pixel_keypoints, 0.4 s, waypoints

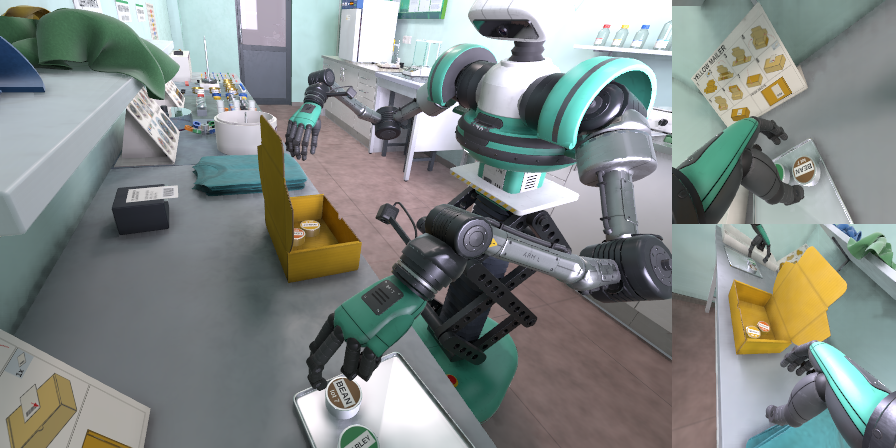R -82 -207 972, -10 90 43, -32 38 -87, 62, tips 15 8 124, 21 85 126, 4 85 125, -13 86 122, -27 88 109. L 16 183 440, -16 88 45, 85 -11 52, 73, tips 15 -3 124, 24 -90 126, 7 -91 125, -10 -40 66, -21 -39 59. Base. Camera 1244, 7 -86 -50

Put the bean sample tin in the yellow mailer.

R474328500477388504464396496t500500500i500500500m500500500r500500500l500500500 L528605498538697497479732495t500500500i500500500m499500500r500500499l500500500 B500500500
